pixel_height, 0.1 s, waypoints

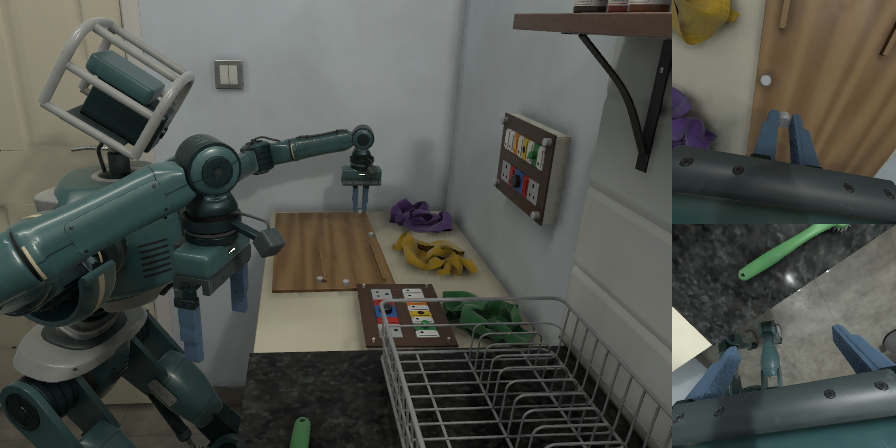R -142 368 595, 0 100 0, -28 0 -96, 110. L 80 523 1504, -1 100 2, -100 -1 -8, 15. Base. Camera 617, 1 36 93, 100 -2 0

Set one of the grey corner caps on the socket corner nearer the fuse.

R218324249 L361221094499499501486 B500500500
